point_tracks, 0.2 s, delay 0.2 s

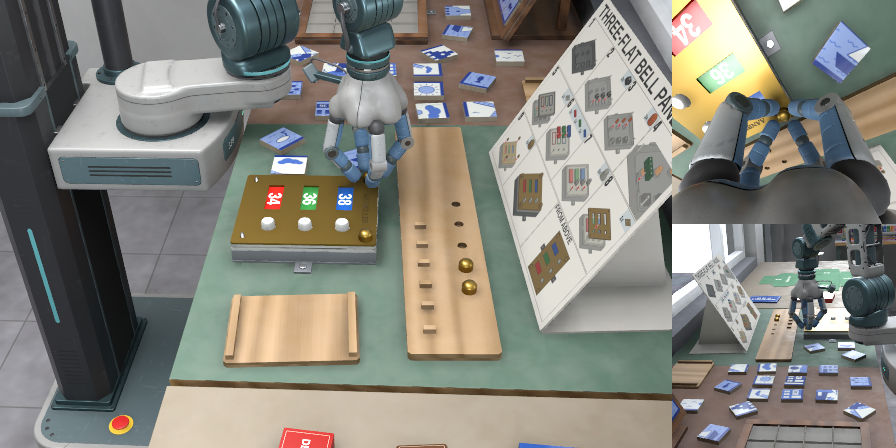R 49 -82 1234, 3 80 59, 98 -15 15, 23, tips 0 -21 157, 21 0 157, 0 21 157, -21 0 158. Base. Camera 725, -3 -80 -59
0: (367.3, 95.9, 1.162)
1: (353.5, 170.1, 1.230)
2: (381.8, 166.0, 1.237)
3: (0.000, -0.021, 0.157)
4: (0.021, 0.000, 0.157)
5: (0.000, 0.021, 0.157)
6: (-0.021, 0.000, 0.158)
base: (0.000, 0.000, 0.000)

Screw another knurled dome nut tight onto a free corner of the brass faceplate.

0: (367.0, 96.0, 1.162)
1: (362.1, 175.6, 1.218)
2: (372.7, 160.7, 1.250)
6: (-0.021, 0.000, 0.157)
